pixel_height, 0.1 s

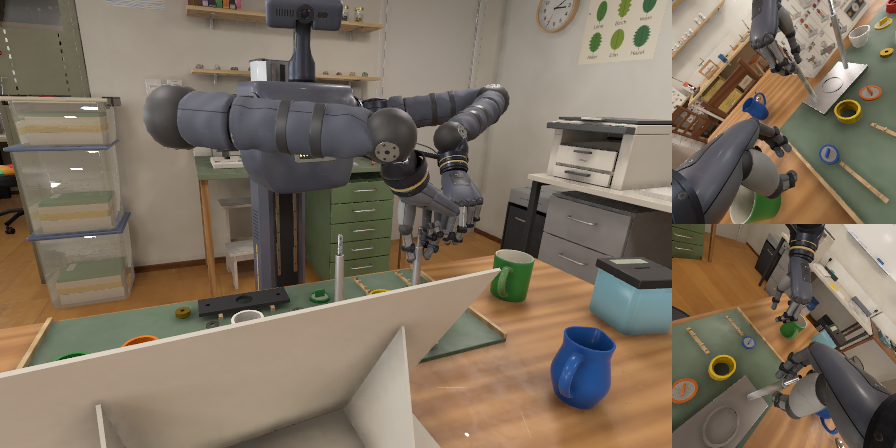R 142 238 592, 0 100 0, 78 0 63, 17, tips 15 31 124, 23 63 125, 6 62 125, -10 41 65, -22 39 59. L 247 269 767, 0 100 0, -4 0 100, 27, tips 15 -26 124, 23 -68 125, 7 -68 125, -10 -40 66, -21 -39 60. Base. Camera 411, 1 31 95, 100 -2 0

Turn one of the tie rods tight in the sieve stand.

R417251172500446500499t500500500i500499500m500500500r500500500l500500500 L448234142500500500501t500500500i500499500m500500500r500500500l499500500 B500500500
